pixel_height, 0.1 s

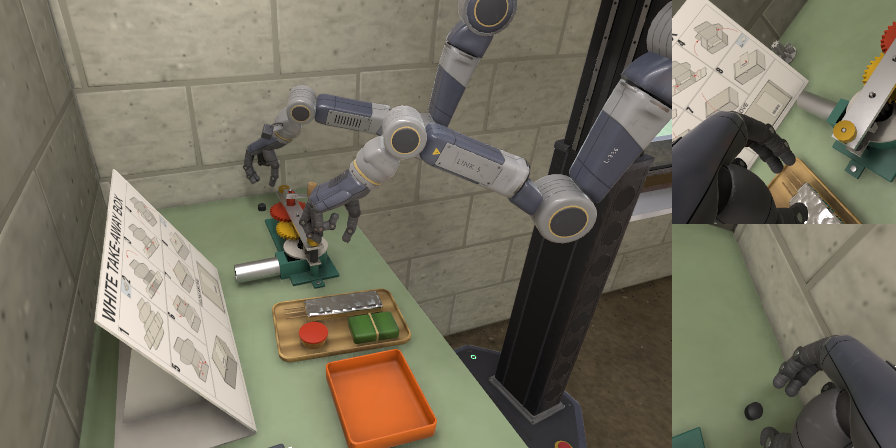R -184 505 1076, 0 100 0, -89 0 46, 37, tips 15 21 124, 24 73 125, 6 73 125, -10 41 65, -21 39 59. L -4 445 715, 0 100 0, 99 0 -11, 36, tips 15 -21 124, 24 -72 126, 7 -72 125, -10 -40 66, -22 -39 59. Base. Camera 601, 0 51 86, 100 -1 0

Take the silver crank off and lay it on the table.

R266171127500515499501t500500500i500500500m500500500r500499501l500500501 L331234155500500500501t500500500i500501500m500501500r500500500l500500500 B500500500
